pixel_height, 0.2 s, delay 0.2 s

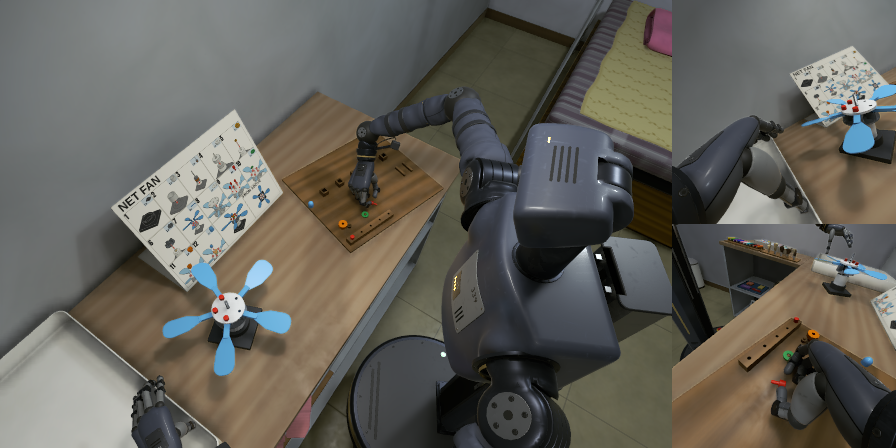R 170 1067 831, 36 91 -22, -52 0 -85, 10, tips 17 29 107, 18 65 108, 6 43 74, -10 40 66, -21 39 60. L -292 937 182, -10 82 56, 60 50 -62, 96, tips 15 12 123, 21 -106 124, 4 -106 125, -12 -107 122, -28 -104 102. Base. Camera 1088, 4 82 57, 100 -5 0

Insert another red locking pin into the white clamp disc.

R371204003500500500501t501500499i500500500m500500500r500500500l500500500 L173403151 B500500500
